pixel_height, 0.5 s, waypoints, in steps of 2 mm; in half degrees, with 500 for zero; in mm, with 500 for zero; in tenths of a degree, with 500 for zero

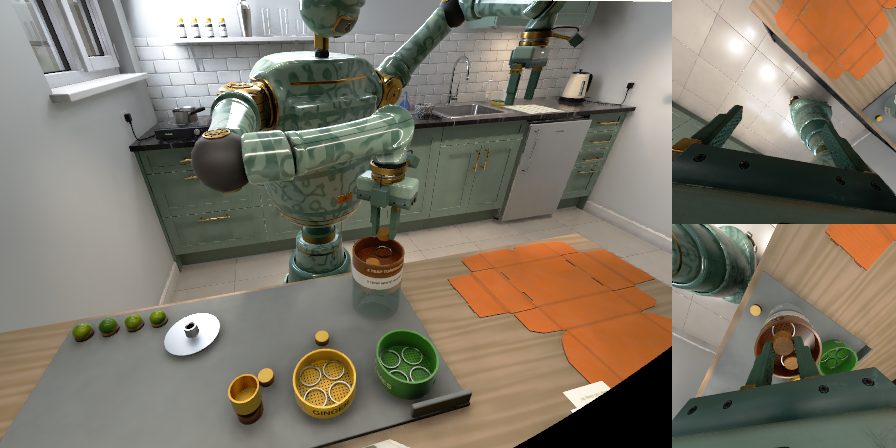R 97 345 549, 0 100 0, 86 0 -50, 28. L 498 134 885, 0 100 0, -77 0 -64, 110. Base. Camera 1366, -1 51 86, 100 2 0

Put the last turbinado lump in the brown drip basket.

R383231509500500499499 L519096616 B500500500
